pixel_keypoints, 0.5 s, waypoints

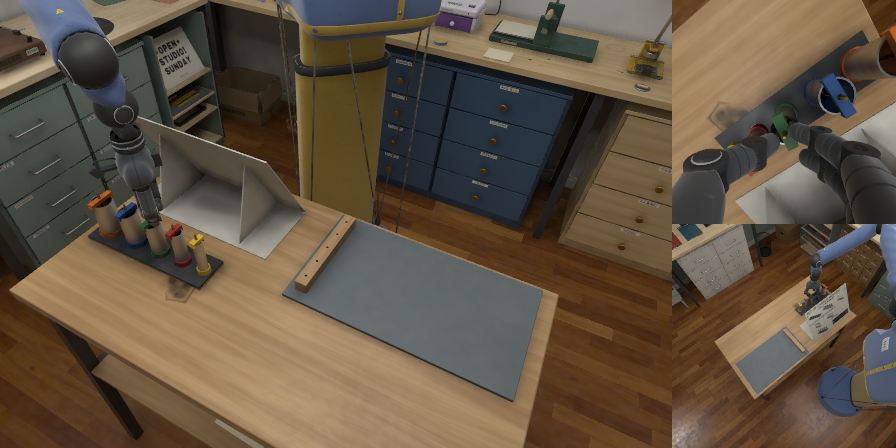R -408 -24 1038, -2 72 69, -40 -64 65, 15, tips 0 -16 177, 15 15 178, -15 28 178. Base. Camera 853, 3 -72 -70

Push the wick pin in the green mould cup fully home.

R302418501317489503316476499t500504500i500496500m500500500 B500500500
